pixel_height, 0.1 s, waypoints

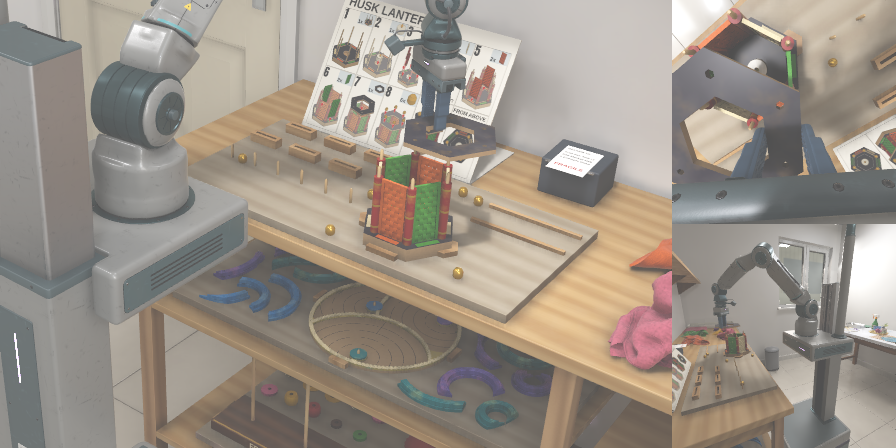R 212 805 1803, 1 100 0, -41 0 91, 35. Base. Camera 1027, 2 50 87, 100 -5 0

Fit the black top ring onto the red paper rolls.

R411121215500501500465 B500500500
